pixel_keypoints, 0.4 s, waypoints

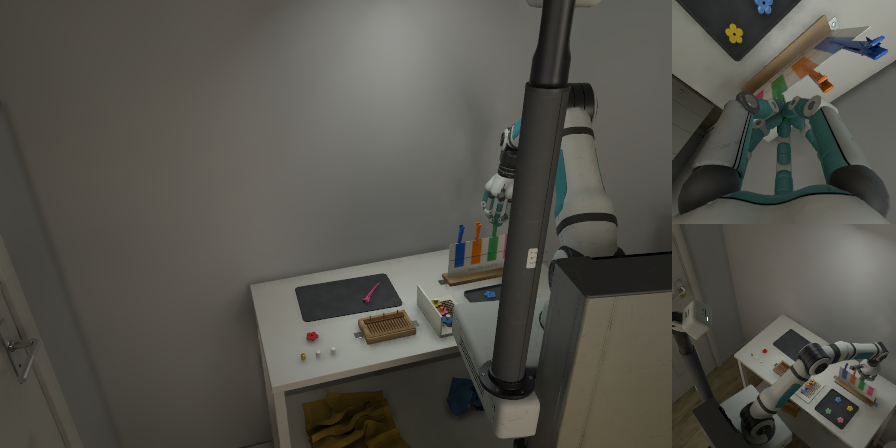R 486 -12 1583, -8 88 47, -23 -47 85, 10, tips 0 -15 145, 9 -4 143, 8 10 144, -7 9 144, -9 -4 143. Base. Camera 1733, -4 -89 -46

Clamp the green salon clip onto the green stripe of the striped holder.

R667439500659495503657490497t500499500m500500500r500500500 B500500500
